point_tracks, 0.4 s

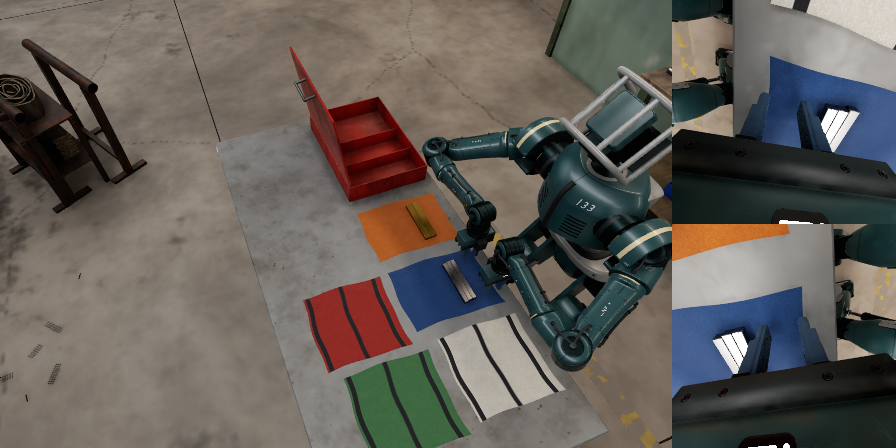R 437 98 1557, 3 62 78, 94 -28 19, 34. L 486 198 1474, 3 62 79, -94 28 -18, 34. Base. Camera 1319, -3 -62 -78
0: (475.8, 230.6, 1.463)
1: (460.9, 255.2, 1.552)
2: (475.4, 250.4, 1.562)
10: (501.0, 265.6, 1.380)
11: (483.7, 289.4, 1.469)
12: (499.2, 284.1, 1.479)
base: (0.000, 0.000, 0.000)

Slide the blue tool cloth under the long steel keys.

0: (474.8, 233.3, 1.473)
1: (460.2, 257.6, 1.562)
2: (474.6, 252.8, 1.572)
10: (498.9, 268.7, 1.390)
11: (481.9, 292.1, 1.480)
12: (497.3, 286.8, 1.490)
